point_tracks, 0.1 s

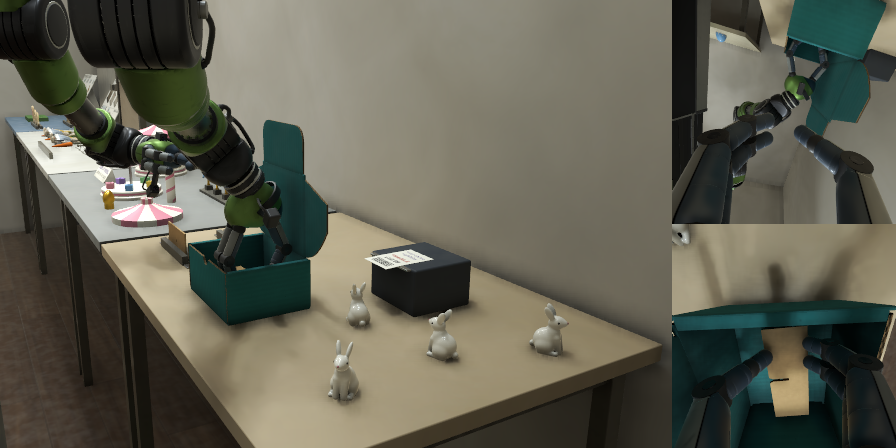R -125 85 995, 0 97 26, -84 14 -52, 32, tips 0 -21 145, 12 28 147, -12 28 147. L -279 -105 1132, 52 24 -82, 84 3 54, 22, tips 0 20 145, 12 -19 147, -12 -19 147. Base. Camera 382, 0 -97 -25
0: (252.7, 202.2, 0.964)
1: (270.1, 274.2, 1.009)
2: (239.6, 280.2, 0.982)
3: (0.000, -0.021, 0.145)
4: (0.012, 0.028, 0.147)
5: (-0.012, 0.028, 0.147)
10: (158.0, 153.3, 1.230)
11: (188.8, 164.5, 1.143)
12: (166.0, 162.6, 1.120)
13: (0.000, 0.020, 0.145)
14: (0.012, -0.019, 0.147)
15: (-0.012, -0.019, 0.147)
base: (0.000, 0.000, 0.000)

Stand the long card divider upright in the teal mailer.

0: (251.1, 189.7, 0.958)
1: (264.3, 263.6, 0.998)
2: (242.4, 267.7, 0.979)
3: (0.000, -0.018, 0.144)
4: (0.012, 0.026, 0.146)
5: (-0.012, 0.026, 0.146)
10: (158.0, 153.4, 1.230)
11: (188.8, 164.6, 1.143)
12: (165.9, 162.7, 1.120)
